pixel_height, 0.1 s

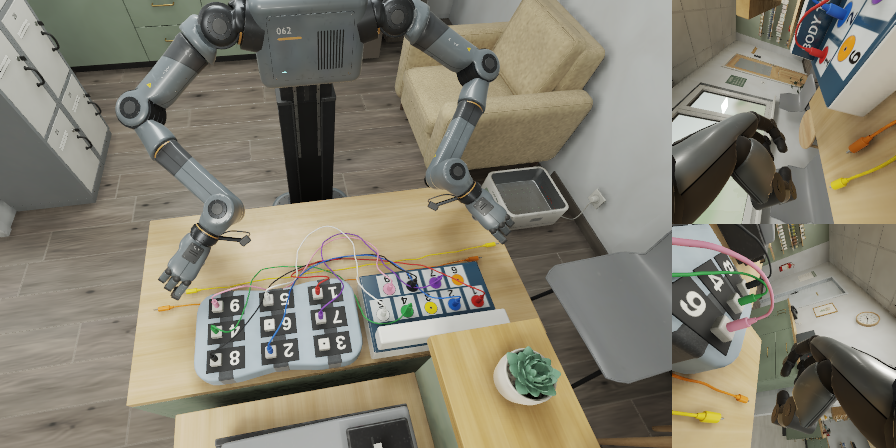R -366 825 356, -62 78 -11, -16 -27 -95, 10, tips 17 28 108, 26 65 109, 6 44 75, -13 40 67. L 465 832 524, 63 77 7, -41 26 87, 10, tips 17 -28 108, 26 -65 109, 6 -44 75, -13 -40 67. Base. Camera 945, 2 84 54, 100 -3 0

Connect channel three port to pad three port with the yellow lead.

R177280094505492519501t500500500i500500500m500500500r500500500 L501230090508507485501t500500500i499499500m500500500r500500500 B500500500
